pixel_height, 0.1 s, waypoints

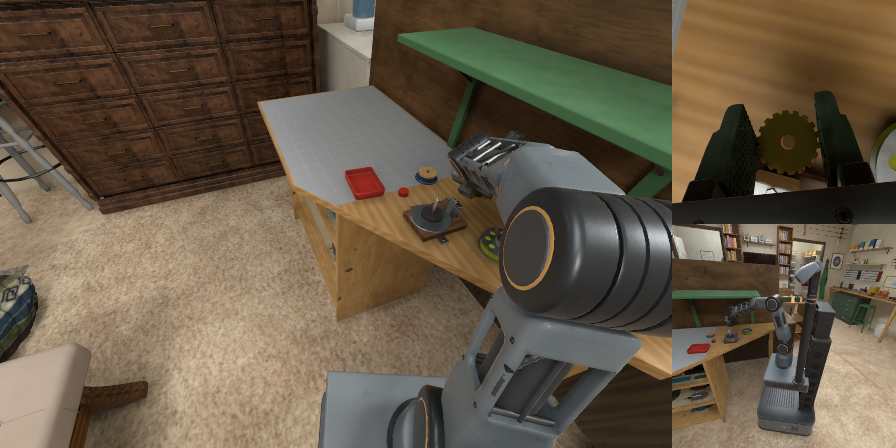R 354 411 514, 51 73 45, 67 -1 -75, 40. Base. Camera 504, 0 73 69, 100 0 0

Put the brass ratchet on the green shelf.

R492193052500505500489 B500500500
